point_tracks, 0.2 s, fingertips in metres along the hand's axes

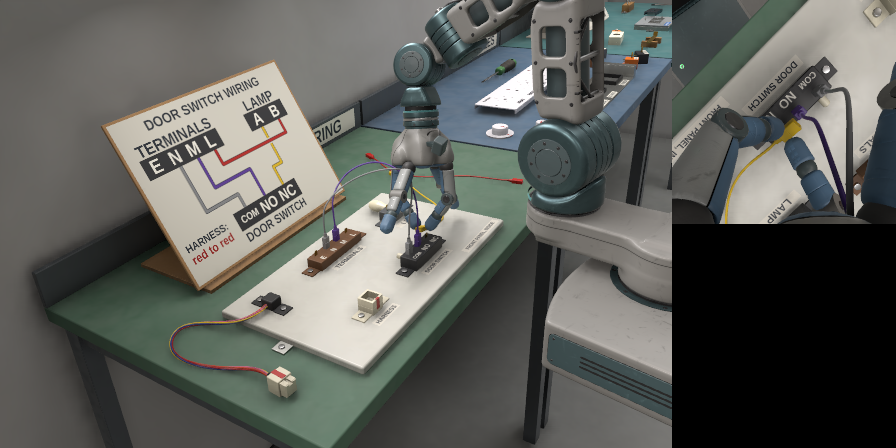R 150 -6 1117, 5 98 19, -81 -7 58, 8, tips 0 -13 157, 120 0 141, 0 14 157, -120 0 142. Base. Camera 601, -8 -88 -47
0: (420.6, 149.7, 1.095)
1: (429.5, 220.1, 1.109)
2: (414.9, 219.0, 1.125)
3 thumb: (0.000, -0.013, 0.157)
4 index: (0.120, 0.000, 0.141)
5 middle: (0.000, 0.014, 0.157)
6 ring: (-0.120, 0.000, 0.142)
base: (0.000, 0.000, 0.000)

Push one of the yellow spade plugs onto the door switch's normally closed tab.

0: (420.6, 150.9, 1.096)
1: (428.6, 221.1, 1.111)
2: (415.7, 220.1, 1.126)
3 thumb: (0.000, -0.012, 0.157)
4 index: (0.120, 0.000, 0.142)
5 middle: (0.000, 0.013, 0.157)
